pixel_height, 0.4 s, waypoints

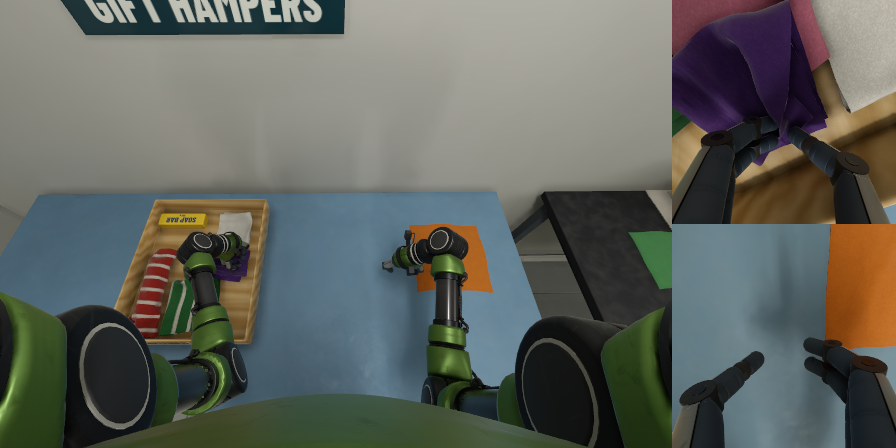R 205 848 317, 1 100 9, 100 -1 0, 42, tips 0 -30 146, 12 29 146, -12 29 146. L -336 917 378, 1 100 1, 57 -2 82, 8, tips 0 12 144, 12 -13 146, -12 -13 145. Base. Head 0 60. Camera 950, 0 87 49, 100 0 0

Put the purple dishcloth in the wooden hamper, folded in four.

R399268101499500500499t500501500i500499500m500500500 L239258032501500499499t500500501i500501501m500501501 B500500500 E500500
